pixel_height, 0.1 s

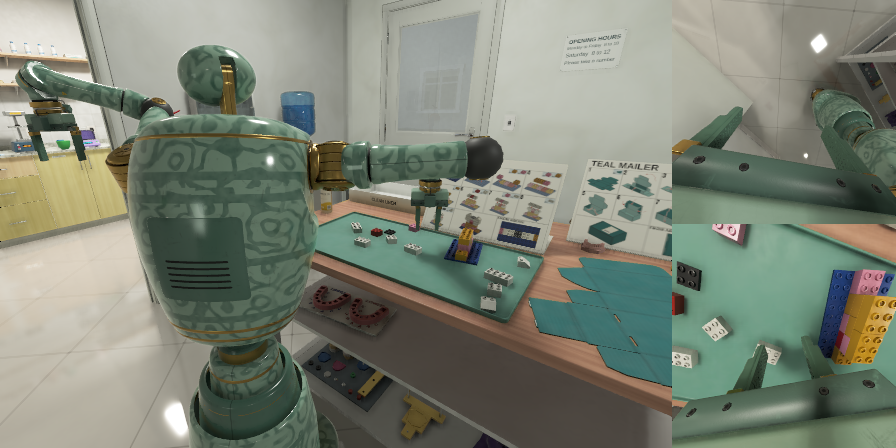R 289 368 967, 1 100 0, 98 -1 -21, 48. L -813 118 950, 0 100 0, 100 0 -7, 110. Base. Camera 453, -1 34 94, 100 2 0

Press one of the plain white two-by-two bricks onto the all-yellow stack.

R412227071500488500500 L062156335 B500500500
